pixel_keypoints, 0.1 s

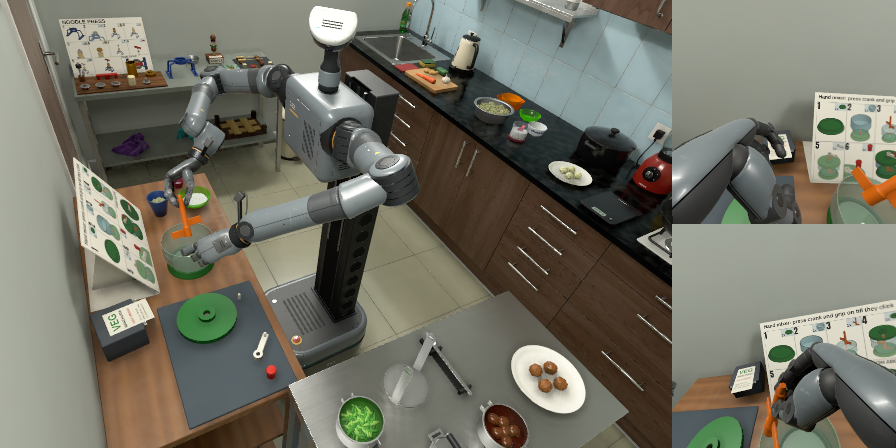R -459 -66 1254, 13 99 -7, -97 12 -23, 8, tips 16 34 124, 25 60 125, 6 56 125, -13 52 121. L -360 71 1134, -52 23 82, 72 -41 57, 21, tips 17 -20 107, 26 -72 109, 6 -44 75, -13 -40 66. Base. Camera 1892, 12 -74 -66

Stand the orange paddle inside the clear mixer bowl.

R341407490349467501343467502t502513496i499490497m500495498r500500500 L386542481380555481366567479t500499501i500500500m500500500r500500500 B500500500
